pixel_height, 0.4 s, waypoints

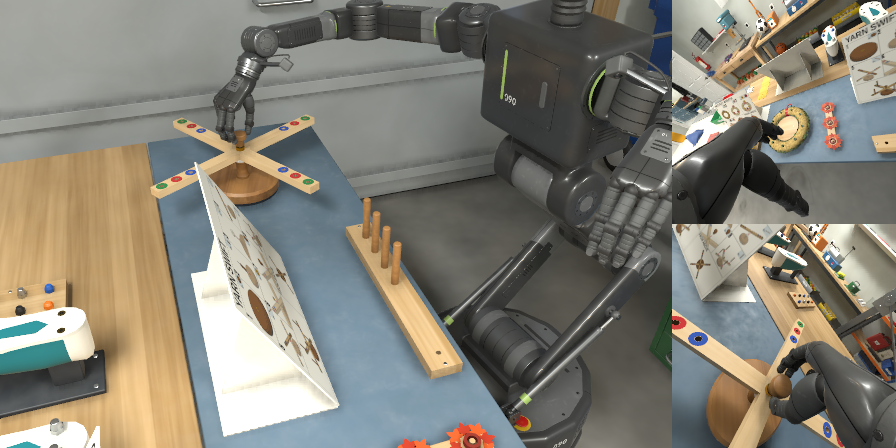R -231 698 1365, 0 100 1, -62 1 -78, 37, tips 15 20 124, 24 72 126, 6 73 126, -10 40 66, -21 39 58. L 362 468 652, -1 100 0, 70 0 71, 96, tips 15 12 123, 21 -106 124, 4 -106 125, -13 -107 122, -28 -104 102. Base. Camera 852, 0 58 82, 100 0 0

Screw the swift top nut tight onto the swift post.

R238133154499428500478t500502500i500491500m500495500r500500500l500500501 L618229384500500500500 B500500500
